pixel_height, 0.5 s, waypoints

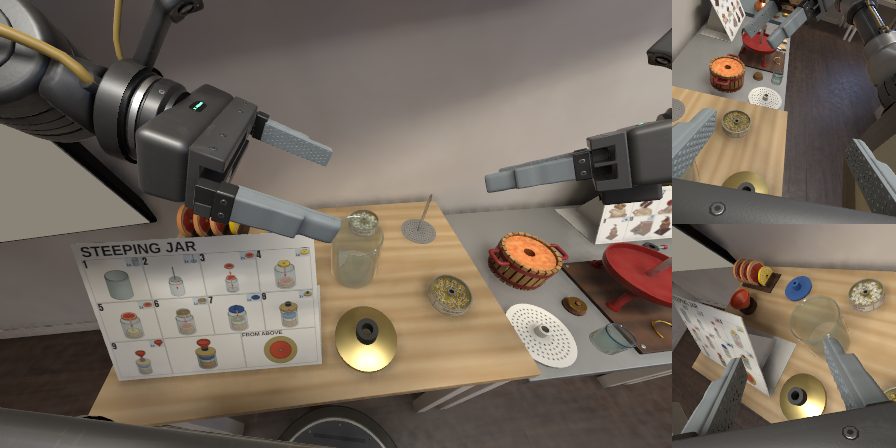R 212 169 249, -68 58 45, 69 29 66, 66. L -15 129 182, 90 44 4, 6 -5 -100, 110. Base. Head 5 45. Camera 579, 0 71 70, 100 0 0

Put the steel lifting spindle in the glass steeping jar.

R470187285512492484495 L319182449 B500500500
